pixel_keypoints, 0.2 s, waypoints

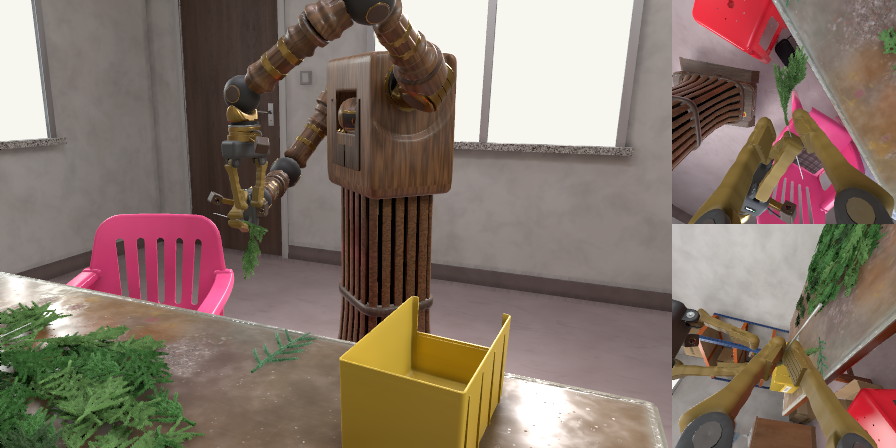R -211 -11 1103, -7 23 -97, -1 97 23, 0. L -175 -46 1054, 3 98 20, -69 16 -70, 22. Camera 417, 1 -97 -23

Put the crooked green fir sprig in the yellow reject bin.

R413474500400482500400500501 L414402498407493502424488502
